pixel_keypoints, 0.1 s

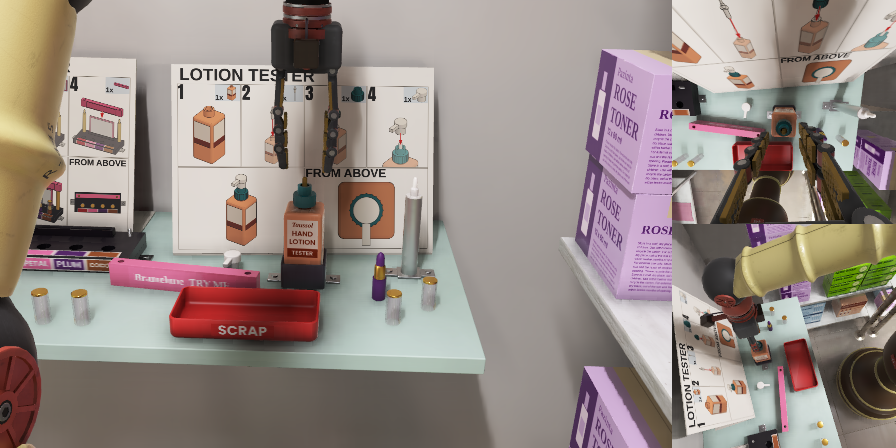R -43 -99 993, -3 92 39, 100 2 3, 48. Camera 487, 2 -92 -38

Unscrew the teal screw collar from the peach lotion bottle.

R469280504
